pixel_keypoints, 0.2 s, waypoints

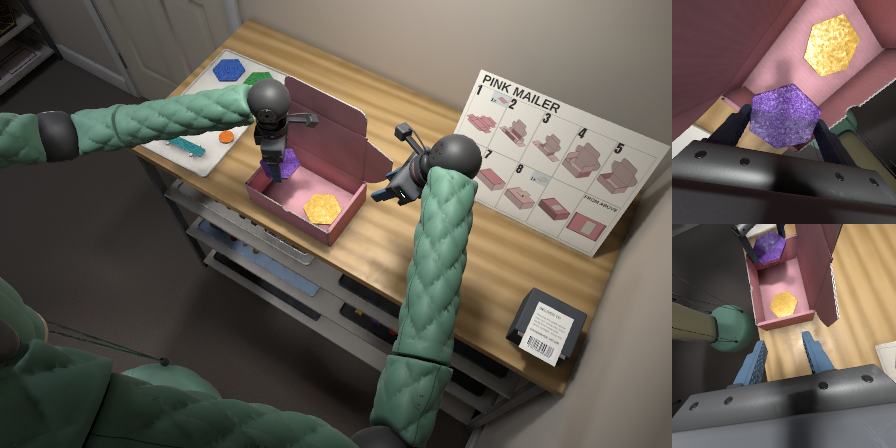R 101 -77 1033, -49 15 86, 56 -70 44, 50. L -135 -150 1204, 1 48 87, -7 87 -48, 86. Base. Camera 1095, -2 -48 -87

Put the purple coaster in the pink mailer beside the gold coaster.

R584422500 L447366496449439498454388494 B500500500
